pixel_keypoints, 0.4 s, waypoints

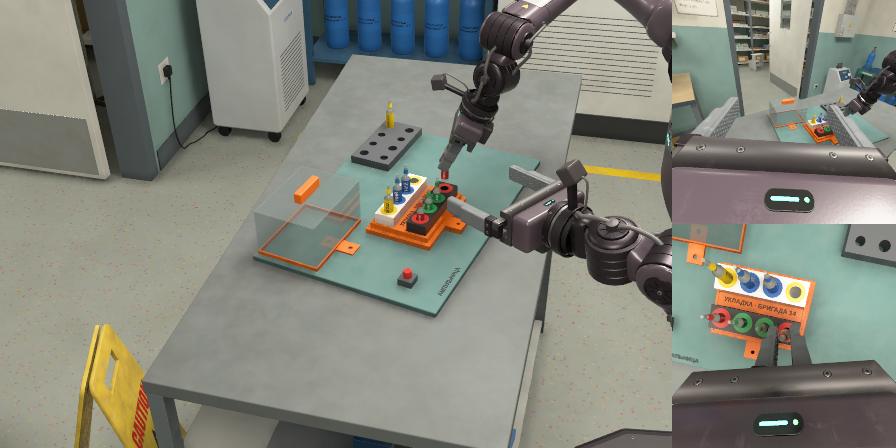R 213 -121 1796, -37 70 61, 21 -58 79, 14. L 206 -46 1258, -62 -37 69, 78 -38 50, 110. Base. Camera 1087, -5 -81 -59

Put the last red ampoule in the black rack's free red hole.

R636343505607420506609409503 L718496501 B499500500
